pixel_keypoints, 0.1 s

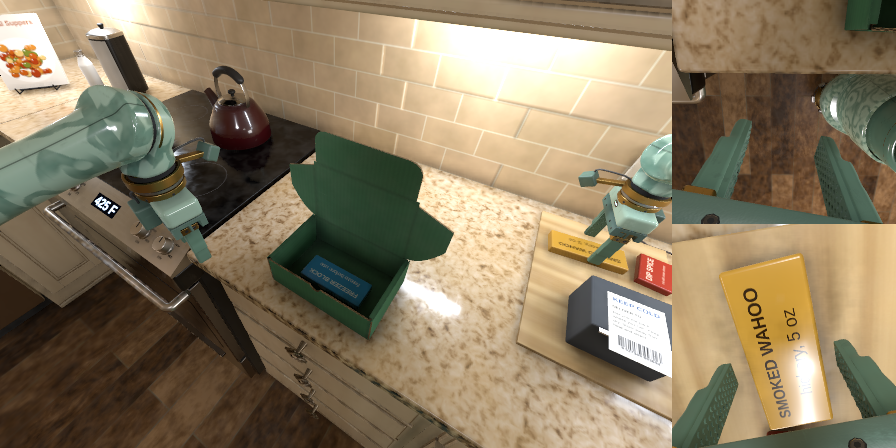R 551 43 611, 0 69 72, 46 -64 62, 75. L -235 33 475, 0 69 72, 70 51 -49, 50. Base. Head 0 46. Camera 511, 0 -70 -72

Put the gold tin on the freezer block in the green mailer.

R791473519753557517748512515 L327444499 B500500500
